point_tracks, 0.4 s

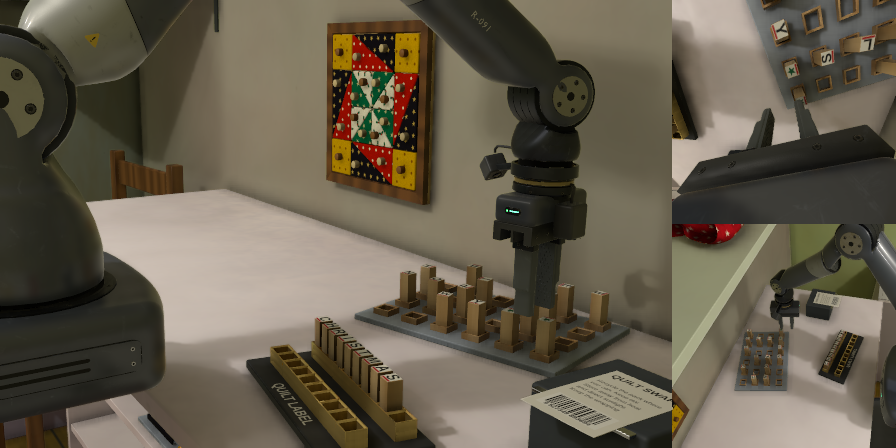R 218 83 883, -2 98 21, 71 -14 70, 32. Base. Camera 351, 1 -98 -21
0: (542.0, 191.2, 0.857)
1: (521.0, 304.1, 0.865)
2: (546.4, 294.4, 0.901)
base: (0.000, 0.000, 0.000)

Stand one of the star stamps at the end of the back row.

0: (555.0, 188.2, 0.876)
1: (536.6, 299.2, 0.882)
2: (558.5, 289.1, 0.920)
